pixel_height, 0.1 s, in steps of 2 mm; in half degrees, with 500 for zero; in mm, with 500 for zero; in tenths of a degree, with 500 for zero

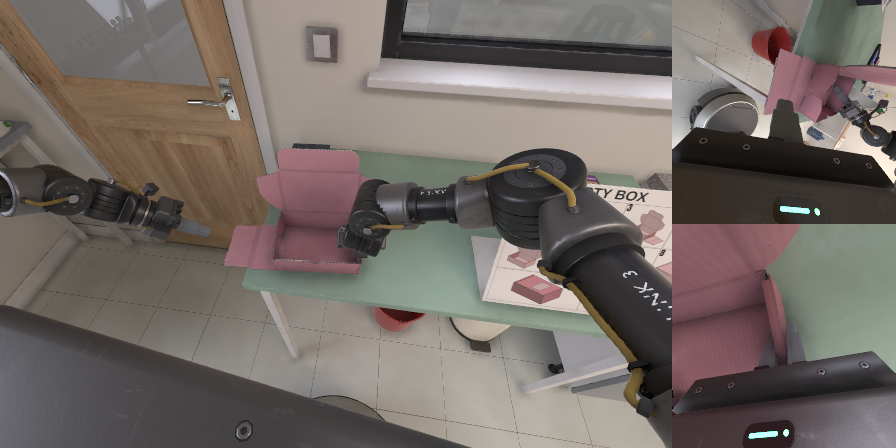R 61 649 435, 3 86 51, 100 0 -5, 9. L -329 594 427, 71 70 13, 70 -71 2, 0. Base. Camera 1533, 0 80 60, 100 0 0

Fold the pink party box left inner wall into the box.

R358240441501500500491 L211243439514514494500 B500500500
